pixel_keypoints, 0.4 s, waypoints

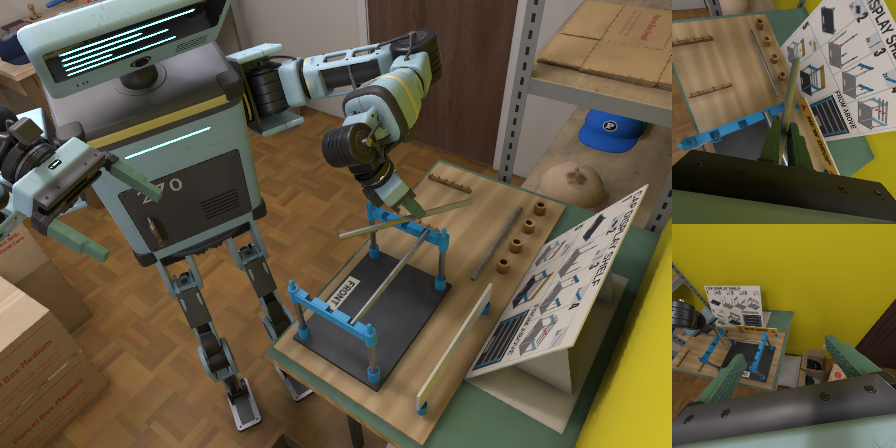R -275 -5 654, 83 54 15, -30 66 -69, 110. L 155 -27 953, 64 50 59, 29 55 -78, 11. Base. Camera 937, -10 -71 -70

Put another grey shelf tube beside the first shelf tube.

R209418500 L519476466550510506542503492
